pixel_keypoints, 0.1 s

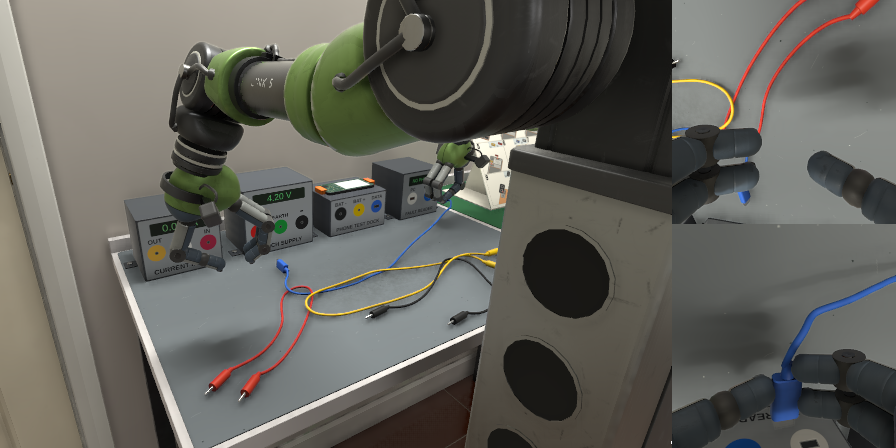R 239 -49 1016, -23 94 25, -72 1 -70, 10, tips 0 -13 128, 12 13 130, -12 14 130. L -134 53 604, 26 82 51, -92 37 -12, 26, tips 0 22 129, 12 -21 131, -12 -21 131. Base. Camera 392, 1 -93 -38

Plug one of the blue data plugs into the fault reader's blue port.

R623395525609470520604468528t500506497i500497498m500494498 L365444500383568500419546501t500500500i500500500m500500500 B500500500
